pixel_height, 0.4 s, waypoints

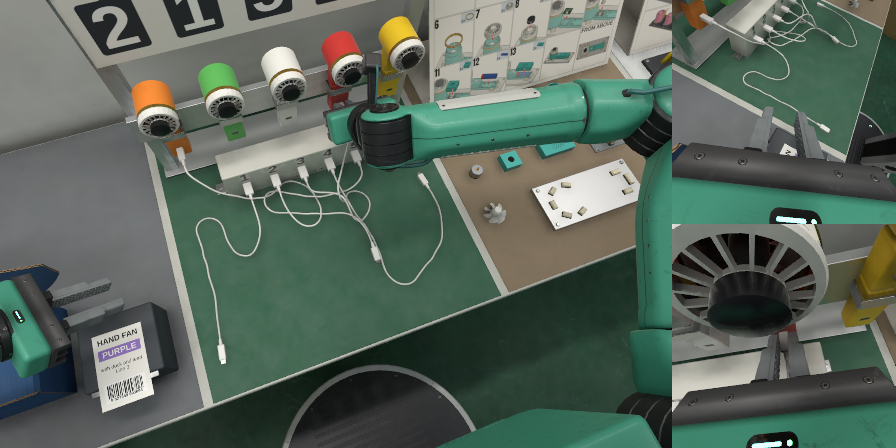R 31 632 481, -25 65 72, 94 0 33, 11. L -301 586 124, 59 64 49, 64 -1 -77, 27. Base. Camera 766, 2 93 37, 100 -3 0

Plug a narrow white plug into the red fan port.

R343108135500500500512 L106296181500500500500
